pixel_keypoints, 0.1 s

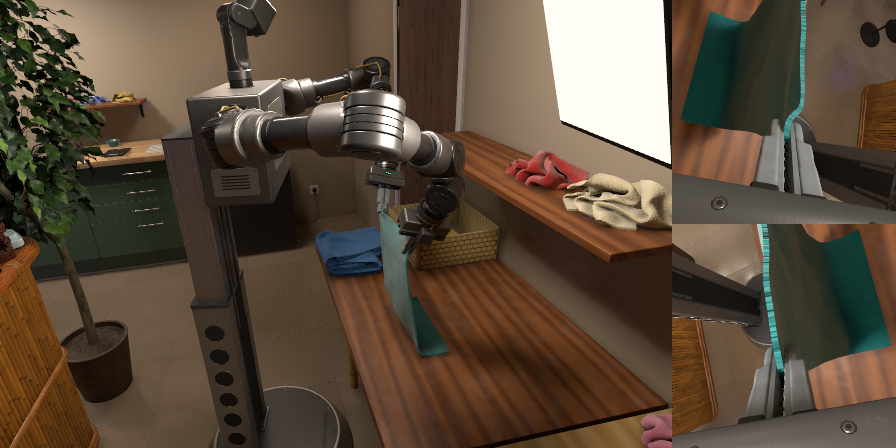R 176 61 1079, -27 62 73, 96 15 22, 4. L 138 -44 1306, -11 98 -19, -96 -15 -22, 3. Base. Camera 822, -6 -92 -40

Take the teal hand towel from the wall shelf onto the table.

R585506507559547505570551507 L547430505539485505543487504 B500500500
